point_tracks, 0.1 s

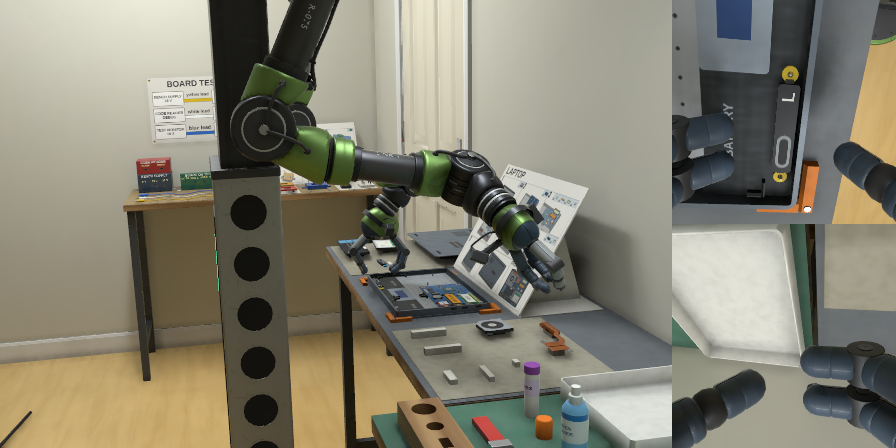R 350 102 1180, 58 81 1, -9 5 99, 18, tips 0 -18 130, 12 17 131, -12 17 131. L 103 113 1795, -1 99 17, -99 2 -16, 54, tips 0 36 136, 12 -35 137, -12 -34 137. Base. Camera 1327, -4 -98 -20
0: (512.7, 225.7, 1.179)
1: (561.7, 287.9, 1.161)
2: (552.4, 287.0, 1.199)
3: (0.000, -0.018, 0.130)
4: (0.012, 0.017, 0.131)
5: (-0.012, 0.017, 0.131)
10: (378.9, 220.6, 1.775)
11: (362.9, 270.4, 1.790)
12: (392.9, 269.5, 1.801)
13: (0.000, 0.036, 0.136)
14: (0.012, -0.035, 0.137)
15: (-0.012, -0.034, 0.137)
base: (0.000, 0.000, 0.000)

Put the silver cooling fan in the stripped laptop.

0: (512.6, 225.7, 1.179)
1: (561.6, 287.9, 1.161)
2: (552.3, 287.0, 1.199)
3: (0.000, -0.018, 0.131)
5: (-0.012, 0.017, 0.130)
10: (379.6, 213.1, 1.742)
11: (370.3, 266.6, 1.750)
12: (404.5, 260.1, 1.762)
13: (0.000, 0.040, 0.140)
14: (0.012, -0.040, 0.142)
15: (-0.012, -0.040, 0.142)
